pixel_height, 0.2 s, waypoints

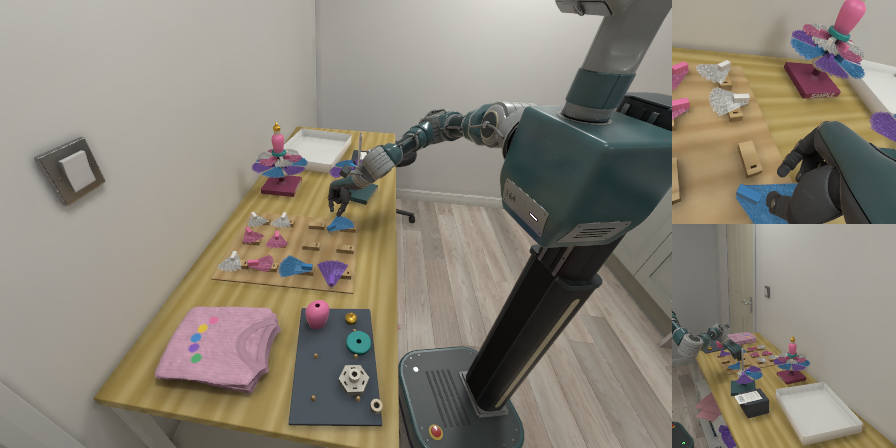R 11 558 819, -19 97 -17, -63 2 78, 8, tips 15 30 124, 15 63 126, 7 44 74, -10 41 66, -22 39 60. Base. Camera 634, 1 60 80, 100 -2 0

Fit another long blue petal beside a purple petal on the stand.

R334213069500500500499t500500500i500500500m500500500r500500500l500500500 B500500500
